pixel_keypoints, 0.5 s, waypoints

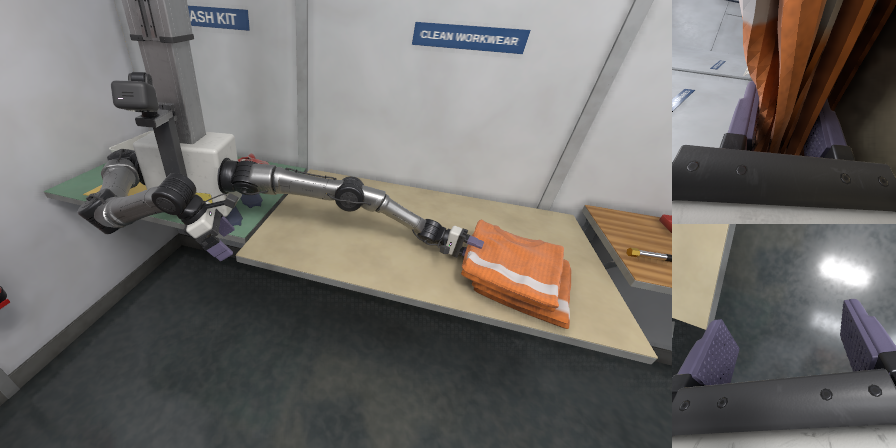R -290 45 850, 47 66 58, 21 56 -80, 94. L 493 89 1137, 85 36 -38, -8 81 58, 38. Base. Camera 1555, 5 -82 -57

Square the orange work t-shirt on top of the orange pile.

R356478500390506500388545500 L606518501634552509644521491 B500500500
